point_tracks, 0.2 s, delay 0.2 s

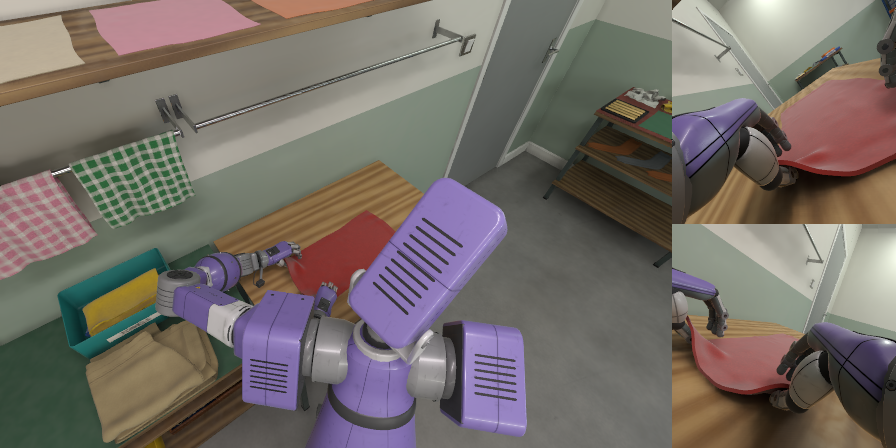R -53 243 1144, -9 8 99, 47 -88 11, 24, tips 15 27 125, 21 66 125, 4 66 126, -13 67 122. L -156 134 1234, 38 34 86, -69 72 2, 24, tips 15 -27 124, 21 -66 125, 4 -66 125, -12 -67 122. Base. Camera 1052, 2 -66 -75
0: (321.4, 297.9, 1.025)
1: (316.8, 298.6, 1.142)
2: (322.8, 287.2, 1.147)
3: (0.015, 0.027, 0.125)
4: (0.021, 0.066, 0.125)
5: (0.004, 0.066, 0.126)
6: (-0.013, 0.067, 0.122)
10: (276.6, 250.1, 1.131)
11: (289.5, 263.0, 1.235)
12: (297.6, 254.6, 1.234)
13: (0.015, -0.027, 0.124)
14: (0.021, -0.066, 0.125)
15: (0.004, -0.066, 0.125)
16: (-0.012, -0.067, 0.122)
base: (0.000, 0.000, 0.000)

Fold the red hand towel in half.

0: (318.9, 298.6, 1.017)
1: (314.5, 299.3, 1.134)
2: (320.7, 287.6, 1.139)
3: (0.015, 0.026, 0.124)
4: (0.021, 0.067, 0.125)
5: (0.004, 0.067, 0.125)
6: (-0.013, 0.068, 0.122)
10: (274.1, 250.5, 1.124)
11: (287.2, 263.6, 1.228)
12: (295.5, 254.9, 1.227)
13: (0.015, -0.026, 0.124)
14: (0.021, -0.067, 0.125)
15: (0.004, -0.067, 0.125)
16: (-0.012, -0.068, 0.122)
